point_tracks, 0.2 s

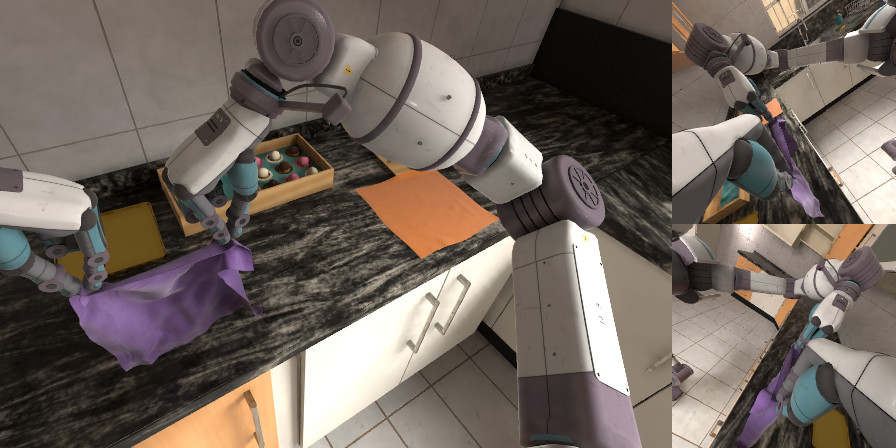R -149 8 503, -7 72 69, -84 33 -42, 0, tips 21 46 154, 26 62 154, 9 56 78. L -294 63 433, -8 71 70, -85 33 -42, 0, tips 22 -49 153, 24 -69 155, 9 -56 79. Base. Camera 662, 7 -72 -70
0: (207.2, 152.5, 0.419)
1: (229.6, 226.5, 0.507)
2: (215.0, 231.6, 0.498)
3: (0.021, 0.046, 0.154)
4: (0.026, 0.062, 0.154)
5: (0.009, 0.056, 0.078)
10: (24.9, 199.2, 0.348)
11: (67.4, 281.7, 0.428)
12: (87.2, 274.9, 0.437)
13: (0.022, -0.049, 0.153)
14: (0.024, -0.069, 0.155)
15: (0.009, -0.056, 0.079)
base: (0.000, 0.000, 0.000)

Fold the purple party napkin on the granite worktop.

0: (206.8, 152.5, 0.419)
1: (229.4, 226.5, 0.507)
2: (214.8, 231.6, 0.498)
3: (0.024, 0.066, 0.147)
4: (0.029, 0.043, 0.147)
10: (25.0, 199.4, 0.349)
11: (67.2, 281.8, 0.429)
12: (87.5, 274.9, 0.437)
13: (0.024, -0.067, 0.147)
14: (0.028, -0.051, 0.149)
